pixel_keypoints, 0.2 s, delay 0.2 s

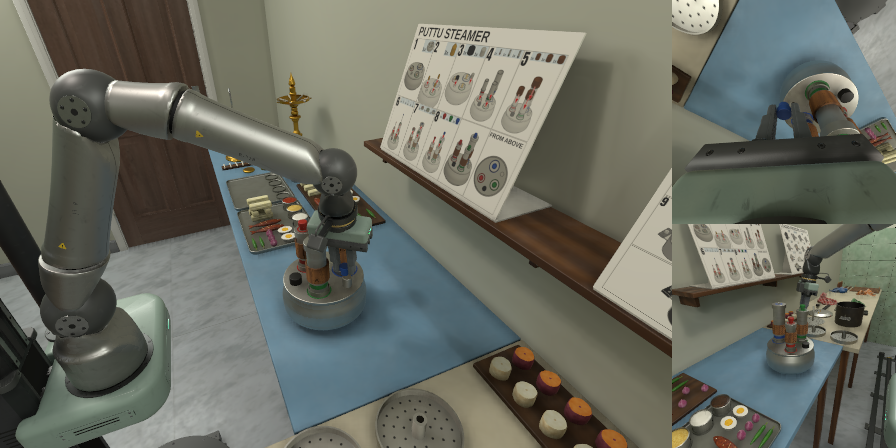R 17 85 729, 9 75 65, -95 -13 29, 20. Base. Camera 1510, -4 -85 -52

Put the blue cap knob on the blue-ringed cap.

R500415528510490529501488521 B500500500
